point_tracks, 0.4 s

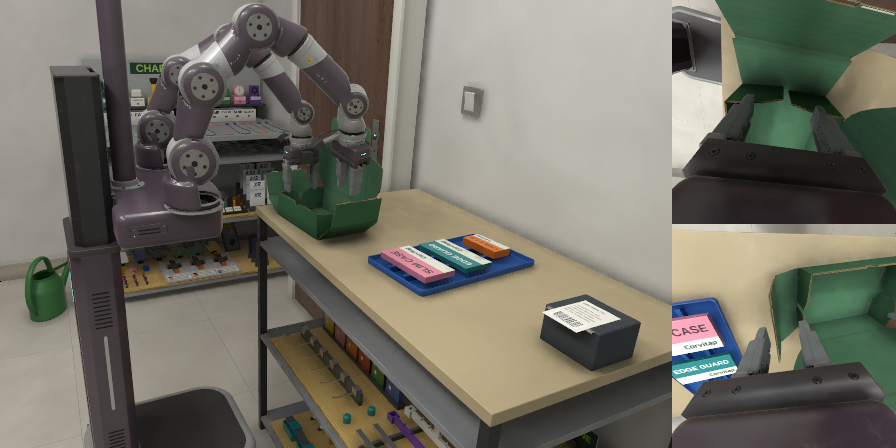R 32 -98 1388, -4 83 55, -60 -46 65, 40. L -108 -116 1670, -4 94 35, 86 -15 49, 77. Base. Camera 544, 4 -94 -34
0: (350.2, 141.0, 1.321)
1: (355.1, 189.4, 1.368)
2: (340.3, 179.5, 1.408)
10: (300.2, 146.0, 1.629)
11: (313.6, 183.1, 1.694)
12: (285.2, 186.8, 1.646)
base: (0.000, 0.000, 0.000)

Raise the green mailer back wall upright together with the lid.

0: (367.4, 158.1, 1.272)
1: (367.8, 207.0, 1.325)
2: (354.4, 193.8, 1.365)
10: (301.0, 149.1, 1.633)
11: (314.2, 186.1, 1.698)
12: (285.7, 189.6, 1.649)
